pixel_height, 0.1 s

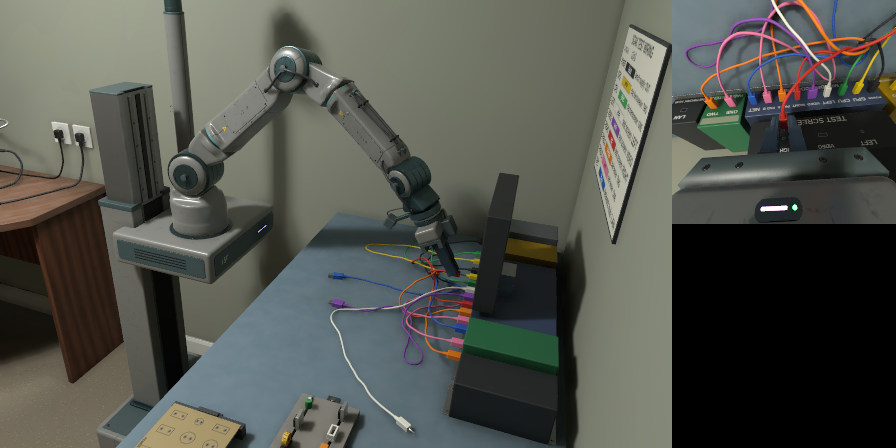R 269 565 991, 47 87 -16, 36 -2 93, 11. Base. Camera 710, 1 43 90, 100 -3 0

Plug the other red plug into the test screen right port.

R452268145500500501489 B500500500
